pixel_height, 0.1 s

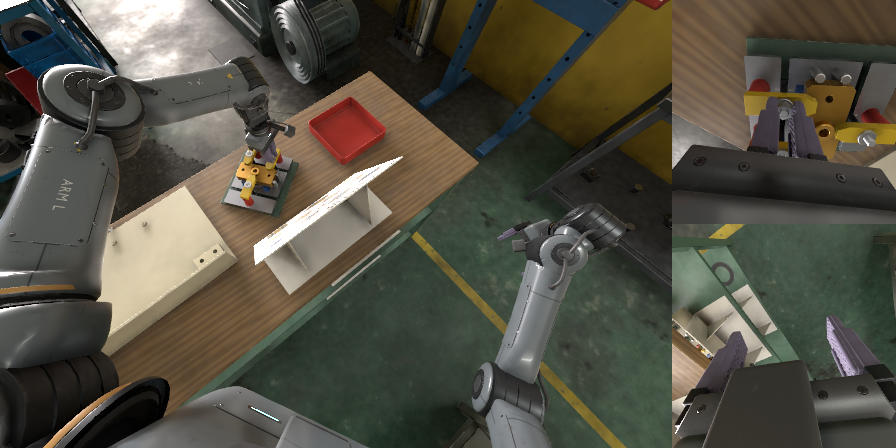R 475 651 168, 0 100 0, 36 0 -93, 94. L -209 678 498, 0 100 0, -38 0 -93, 16. Base. Camera 777, 0 93 36, 100 0 0

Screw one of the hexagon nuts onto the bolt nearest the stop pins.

R516253126 L270155099500500500515 B500500500
